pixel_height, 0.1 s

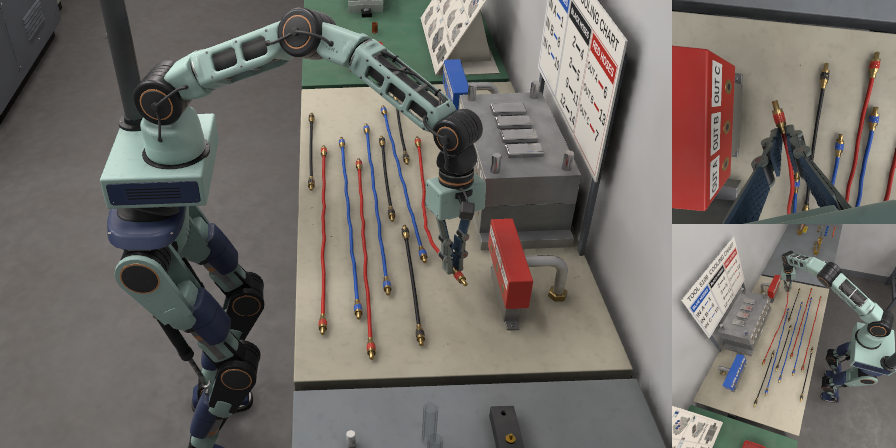R 199 997 1156, 2 100 -9, -93 -2 -37, 10. Base. Camera 1095, -2 61 79, 100 3 0

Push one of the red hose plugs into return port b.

R450257106499472503491 B500500500
